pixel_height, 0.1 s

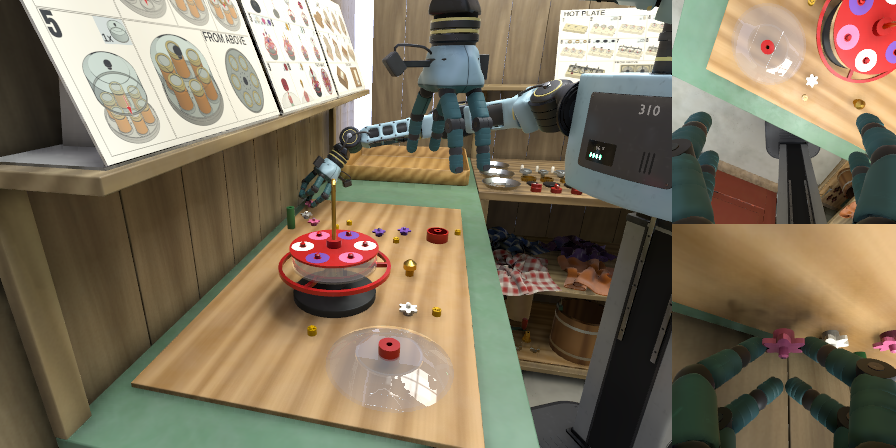R -90 375 1187, -61 74 -27, 40 0 -92, 27, tips 19 -21 131, 19 21 131, -19 9 127, -19 -8 127. L 147 112 560, 0 100 0, -24 0 97, 112, tips 19 66 131, 19 -66 131, -19 -66 131, -19 66 131. Base. Camera 427, 0 36 93, 100 1 0

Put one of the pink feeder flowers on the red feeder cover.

R306194064500500500485t500509498i500487496m500499500r500501500 L443151316
